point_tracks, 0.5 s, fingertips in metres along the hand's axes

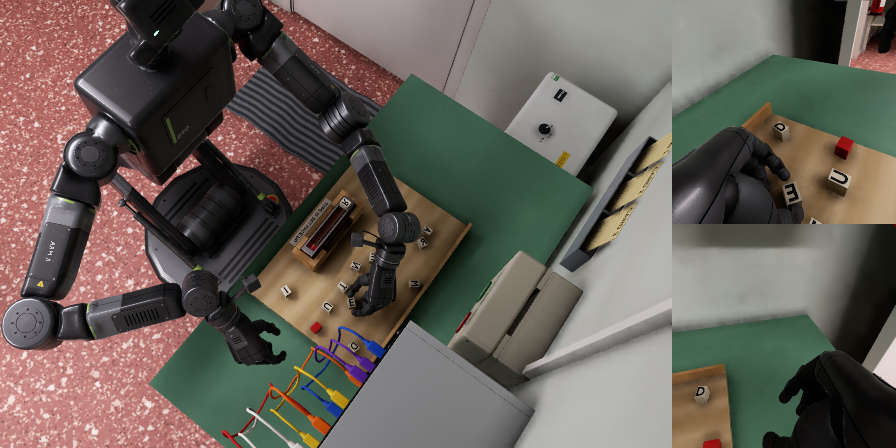R -121 251 1300, 48 17 86, 30 89 -34, 19, tips 15 23 124, 15 71 125, 6 43 74, -10 40 66, -22 39 60. L 42 182 1436, -53 40 74, -21 -91 35, 14, tips 15 -27 125, 15 -69 126, 6 -44 74, -10 -40 66, -21 -39 59. Base. Camera 2246, 3 -36 -93
0: (242.8, 342.2, 1.197)
1: (275.0, 333.3, 1.307)
2: (279.9, 351.2, 1.293)
3 thumb: (0.015, 0.023, 0.124)
4 index: (0.015, 0.071, 0.125)
5 middle: (0.006, 0.043, 0.074)
6 ring: (-0.010, 0.040, 0.066)
7 little: (-0.022, 0.039, 0.060)
10: (383.6, 284.2, 1.346)
11: (351.4, 294.2, 1.442)
12: (354.6, 308.4, 1.430)
13 thumb: (0.015, -0.027, 0.125)
14 index: (0.015, -0.069, 0.126)
15 middle: (0.006, -0.044, 0.074)
16 ring: (-0.010, -0.040, 0.066)
17 little: (-0.021, -0.039, 0.059)
base: (0.000, 0.000, 0.000)

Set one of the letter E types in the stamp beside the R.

0: (242.8, 342.1, 1.196)
1: (275.0, 333.3, 1.307)
2: (279.9, 351.2, 1.293)
3 thumb: (0.016, 0.022, 0.124)
7 little: (-0.021, 0.039, 0.060)
10: (382.9, 283.3, 1.350)
11: (351.5, 296.4, 1.442)
12: (353.4, 304.6, 1.435)
13 thumb: (0.015, -0.034, 0.123)
14 index: (0.016, -0.058, 0.125)
